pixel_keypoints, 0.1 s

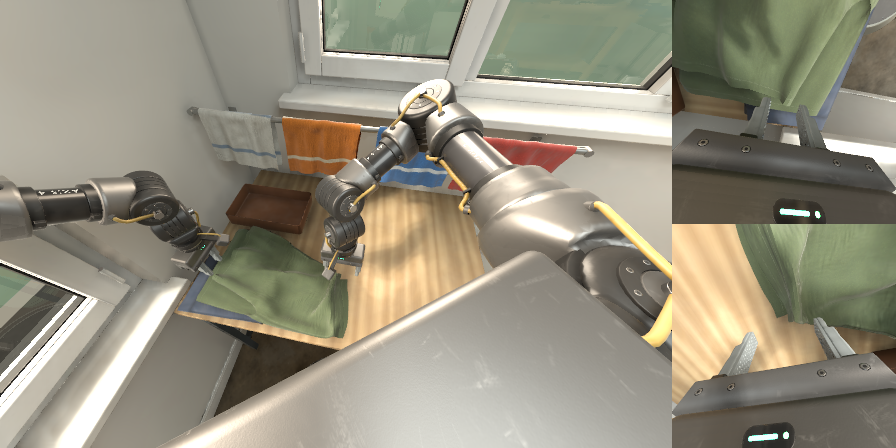R 18 134 673, 0 61 79, -98 -16 12, 80. L -361 119 658, 0 61 79, -23 77 -59, 37. Base. Head -25 53. Camera 723, 0 -61 -79

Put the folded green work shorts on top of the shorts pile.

R506534500 L357534523370580517384552522 B500500500
